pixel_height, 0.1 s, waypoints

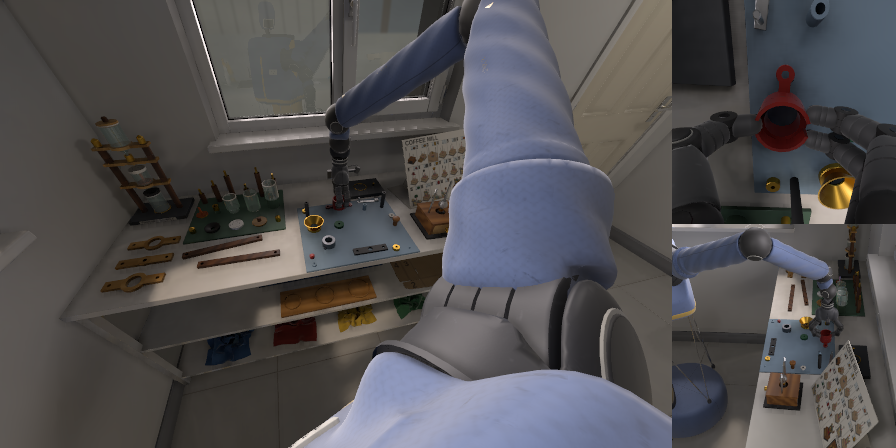R 14 576 801, 0 100 0, 21 0 -98, 45, tips 0 -35 159, 15 32 160, -15 33 160. Base. Camera 629, 0 66 75, 100 0 0

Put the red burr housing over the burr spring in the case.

R345196082500500500486t500510496i500492498m500492497 B500500500
